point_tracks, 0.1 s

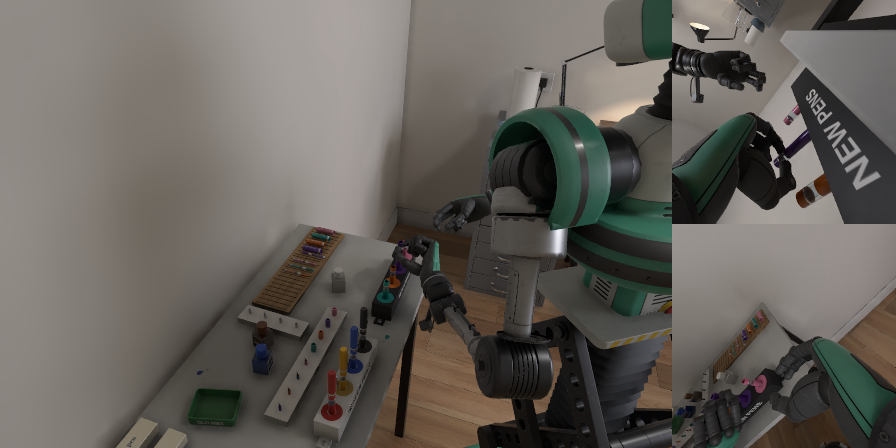R 282 2 1369, -71 59 -38, -51 -7 86, 26, tips 15 27 124, 24 67 125, 6 68 125, -10 40 67, -21 39 60. L 149 47 1275, -77 -53 34, -59 42 -69, 2, tips 18 -34 106, 19 -57 108, 6 -45 63, -10 -43 56, -22 -42 51. Base. Camera 840, 0 -84 -54
0: (470.5, 197.4, 1.414)
1: (448.4, 224.3, 1.349)
2: (436.5, 223.1, 1.388)
3: (0.015, 0.027, 0.124)
4: (0.024, 0.067, 0.125)
5: (0.006, 0.068, 0.125)
6: (-0.010, 0.040, 0.067)
7: (-0.021, 0.039, 0.060)
10: (437.4, 270.0, 1.234)
11: (393.8, 244.2, 1.268)
12: (398.3, 240.3, 1.283)
13: (0.018, -0.034, 0.106)
14: (0.019, -0.057, 0.108)
15: (0.006, -0.045, 0.063)
16: (-0.010, -0.043, 0.056)
17: (-0.022, -0.042, 0.051)
base: (0.000, 0.000, 0.000)

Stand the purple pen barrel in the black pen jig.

0: (470.5, 197.4, 1.414)
1: (448.4, 224.4, 1.349)
2: (436.5, 223.1, 1.388)
4: (0.023, 0.067, 0.125)
7: (-0.021, 0.039, 0.059)
10: (437.2, 270.8, 1.235)
11: (393.9, 244.9, 1.270)
12: (398.1, 241.3, 1.283)
13: (0.019, -0.044, 0.101)
14: (0.021, -0.046, 0.101)
